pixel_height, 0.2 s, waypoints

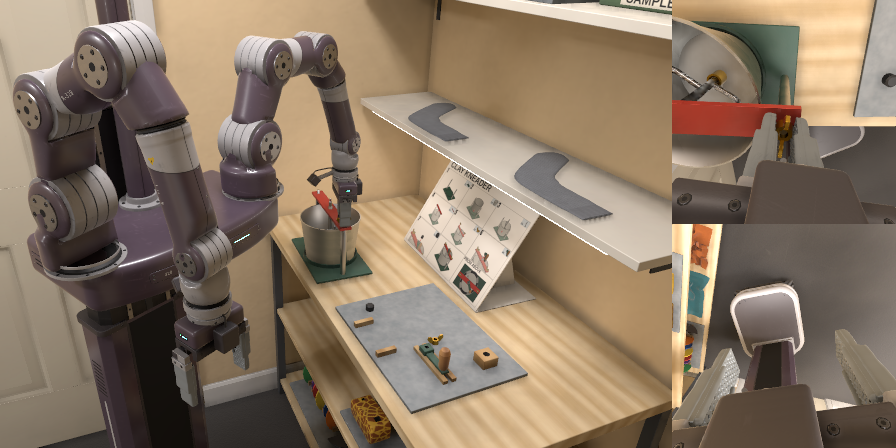R -182 622 689, 0 100 0, -63 0 -78, 94. L 28 699 1396, 0 100 0, 19 0 -98, 17. Base. Camera 882, 0 45 89, 100 -1 0

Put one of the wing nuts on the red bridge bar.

R215376259 L343220181499500501523 B500500500
